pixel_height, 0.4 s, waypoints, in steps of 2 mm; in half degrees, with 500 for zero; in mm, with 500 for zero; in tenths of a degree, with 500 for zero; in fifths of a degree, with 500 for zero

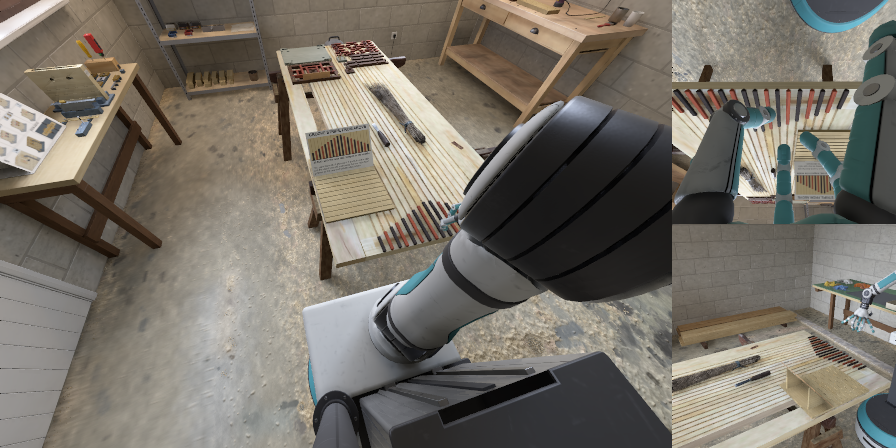R 376 593 383, -7 96 29, -76 -24 60, 43, tips 0 -30 147, 113 -37 129, 17 23 147, -17 23 147, -107 -35 135. Base. Head -15 56. Camera 1538, 0 83 56, 100 0 0

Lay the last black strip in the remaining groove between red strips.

R457224481500500500518t500492500i500500501m506508500r494508500l496499496 B500500500 E501500
